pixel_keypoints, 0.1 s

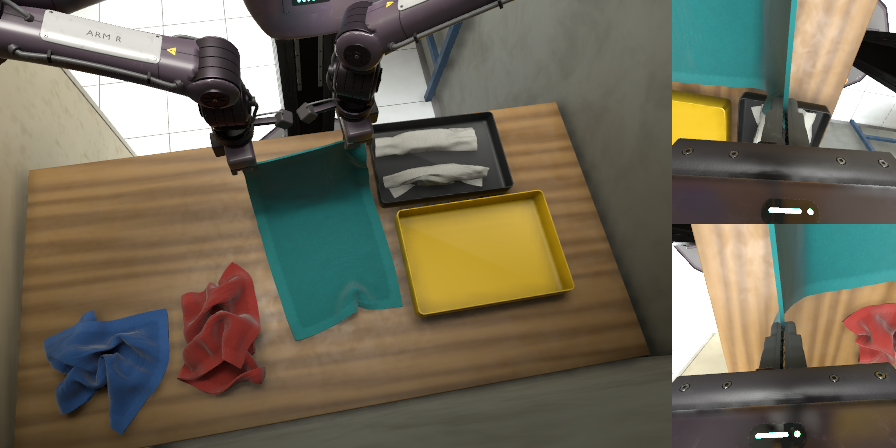R -176 -117 900, -3 33 94, 25 92 -31, 2. L 26 -166 924, -3 33 94, -25 -92 31, 3. Base. Camera 1012, 3 -33 -94

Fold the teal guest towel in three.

R400365519410406516411416518 L514328518510372515511382518 B500500500
